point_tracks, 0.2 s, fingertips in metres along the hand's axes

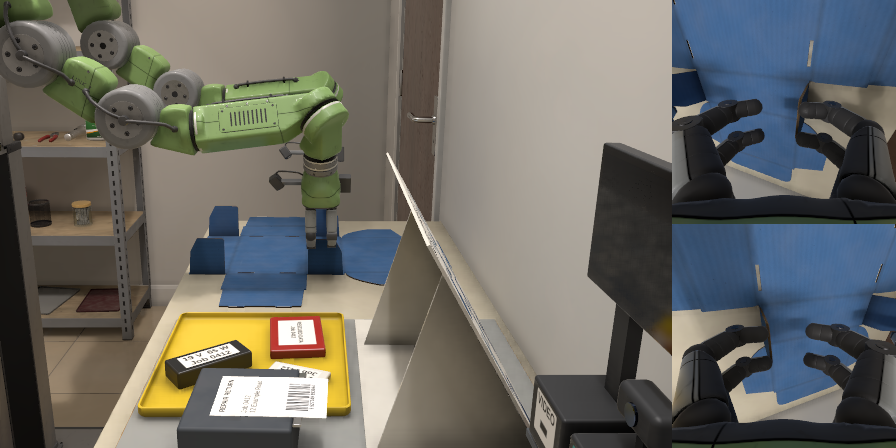R -27 25 1263, 0 81 58, -2 -58 81, 36, tips 18 -22 126, 18 29 130, -18 29 130, -18 -21 126. L -31 -32 1455, 0 100 -4, -3 4 100, 35, tips 18 21 126, 18 -30 131, -18 -30 131, -18 21 126. Base. Camera 456, 1 -96 -29
0: (319.8, 182.1, 1.193)
1: (320.5, 245.6, 1.241)
2: (320.4, 227.8, 1.286)
3 thumb: (0.018, -0.022, 0.126)
4 index: (0.018, 0.029, 0.130)
5 middle: (-0.018, 0.029, 0.130)
6 ring: (-0.018, -0.021, 0.126)
10: (320.4, 152.6, 1.461)
11: (320.4, 208.9, 1.483)
12: (320.6, 207.2, 1.428)
13 thumb: (0.018, 0.021, 0.126)
14 index: (0.018, -0.030, 0.131)
15 middle: (-0.018, -0.030, 0.131)
16 ring: (-0.018, 0.021, 0.126)
base: (0.000, 0.000, 0.000)

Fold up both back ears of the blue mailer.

0: (320.1, 192.9, 1.200)
1: (320.0, 251.0, 1.264)
2: (320.1, 228.0, 1.307)
3 thumb: (0.018, -0.027, 0.131)
4 index: (0.018, 0.030, 0.130)
5 middle: (-0.018, 0.030, 0.130)
6 ring: (-0.018, -0.030, 0.132)
10: (320.4, 161.3, 1.465)
11: (320.3, 218.4, 1.470)
12: (320.5, 212.2, 1.411)
13 thumb: (0.018, 0.027, 0.131)
16 ring: (-0.018, 0.030, 0.132)
